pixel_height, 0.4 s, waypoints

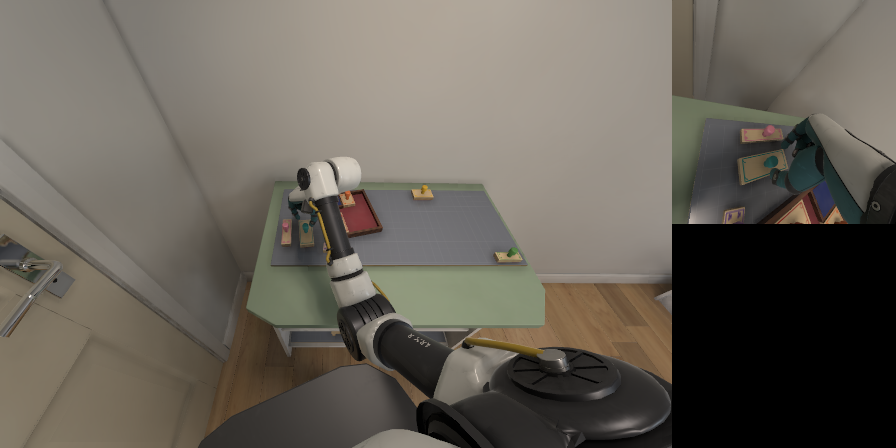R -78 541 484, 0 100 0, -85 0 53, 20, tips 15 22 124, 15 71 126, 6 43 74, -10 40 66, -22 39 59. Base. Camera 622, 2 76 65, 100 -2 0

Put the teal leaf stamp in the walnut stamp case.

R304220073500500500492t500505500i500494500m500500500r500500500l500500500 B500500500
